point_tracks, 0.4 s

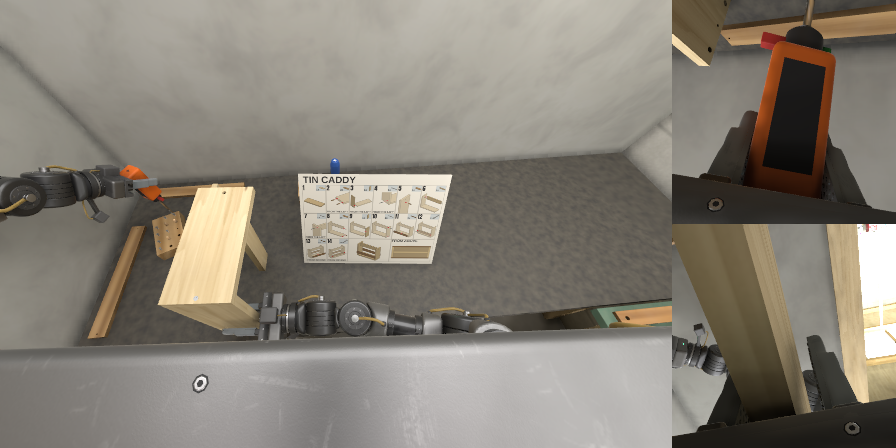R -242 221 567, -100 2 -2, 3 85 -53, 38. L -565 -132 730, 31 -27 91, -92 -33 21, 42. Base. Camera 764, 0 -53 -85
0: (282.4, 317.5, 0.569)
1: (232.6, 306.1, 0.582)
2: (227.6, 332.7, 0.552)
10: (96.6, 183.3, 0.621)
11: (137.0, 175.4, 0.737)
12: (152.7, 181.5, 0.724)
base: (0.000, 0.000, 0.000)

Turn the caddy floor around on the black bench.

0: (287.5, 317.0, 0.570)
1: (237.7, 304.8, 0.583)
2: (232.8, 333.1, 0.551)
10: (96.4, 183.3, 0.621)
11: (138.1, 176.0, 0.736)
12: (151.4, 181.1, 0.725)
